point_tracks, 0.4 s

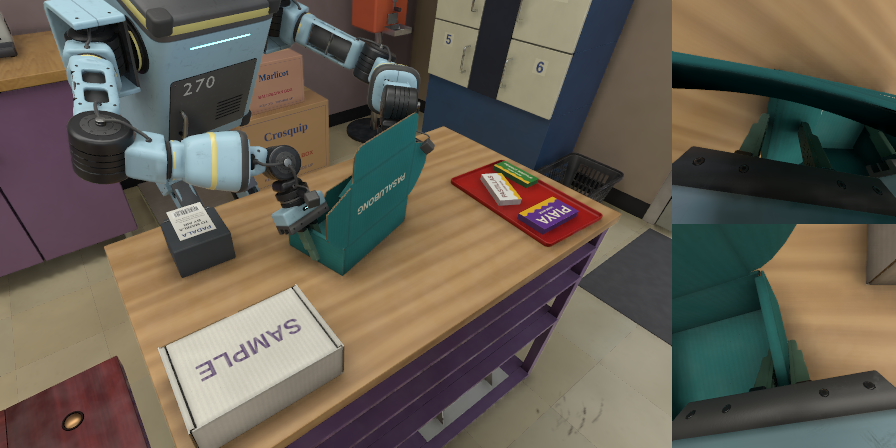R -39 60 882, 36 88 32, -66 48 -58, 14. L 109 -82 980, -12 86 50, -64 32 -70, 42. Base. Camera 624, 0 -78 -63
0: (295.6, 201.3, 0.844)
1: (322.4, 247.0, 0.892)
2: (311.8, 255.0, 0.872)
10: (389.8, 141.2, 0.921)
11: (373.1, 192.4, 0.959)
12: (387.5, 185.8, 1.002)
base: (0.000, 0.000, 0.000)

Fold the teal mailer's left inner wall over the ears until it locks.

0: (295.5, 202.9, 0.848)
1: (322.4, 248.4, 0.895)
2: (311.8, 256.4, 0.875)
10: (387.8, 143.9, 0.918)
11: (373.1, 195.0, 0.963)
12: (387.7, 186.7, 1.004)
